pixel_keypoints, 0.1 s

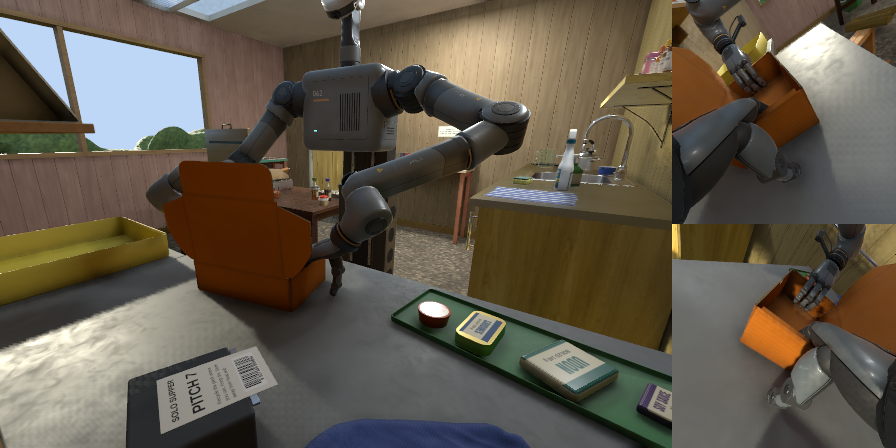R -301 113 776, 6 96 28, 91 7 -41, 53, tips 17 12 123, 27 80 125, 6 82 124, -16 81 121. L -37 139 686, -4 94 34, 93 16 -34, 53, tips 18 -14 124, 27 -85 125, 6 -82 124, -16 -85 121. Base. Camera 339, 1 -96 -27

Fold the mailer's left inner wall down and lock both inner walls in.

R372502499372567499391572502t502500500i500500500m500498500r500498500 L482508495500590494464576500t495514500i500500500m500500500r500500500 B500500500
